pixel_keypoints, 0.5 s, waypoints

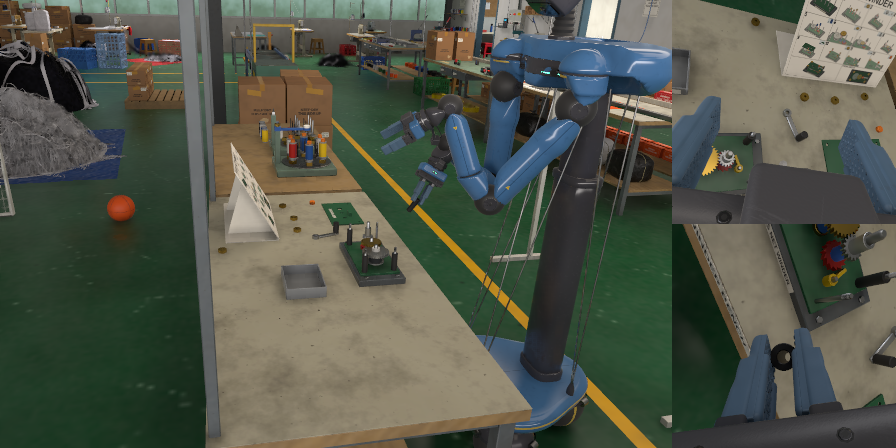R 283 -84 1946, -48 88 2, -86 -47 -20, 18. L 158 -259 1770, -84 42 35, 5 -59 81, 94. Base. Camera 1621, 3 -93 -37

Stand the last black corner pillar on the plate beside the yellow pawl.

R597417500582464499577460501 L582349500 B498473500
